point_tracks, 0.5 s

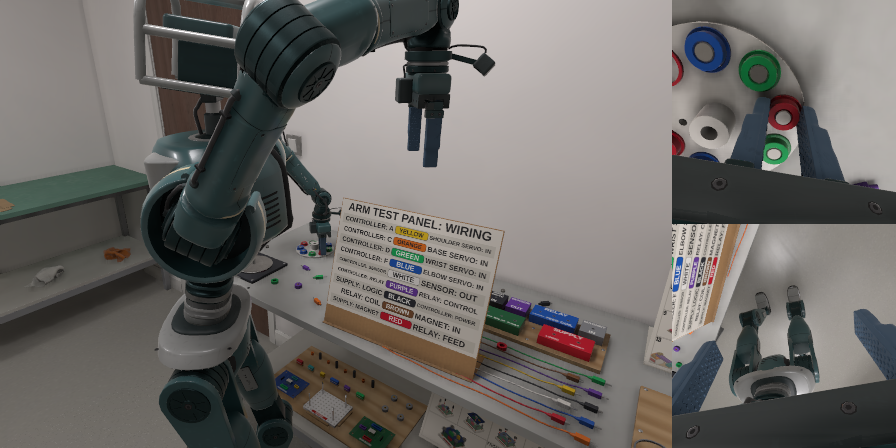R 140 -120 687, 0 93 37, 4 37 -93, 110. L -51 98 1582, 1 93 38, 21 36 -91, 24. Base. Camera 701, 0 -93 -37
0: (425.9, 72.0, 0.642)
1: (412.1, 142.2, 0.747)
2: (430.1, 159.0, 0.627)
10: (320.8, 219.4, 1.537)
11: (322.6, 251.5, 1.562)
12: (320.5, 246.5, 1.602)
base: (0.000, 0.000, 0.000)

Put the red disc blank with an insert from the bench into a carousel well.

0: (425.9, 72.1, 0.643)
1: (412.2, 142.2, 0.748)
2: (430.1, 158.9, 0.627)
10: (320.7, 219.3, 1.537)
11: (322.8, 252.3, 1.555)
12: (320.0, 245.7, 1.608)
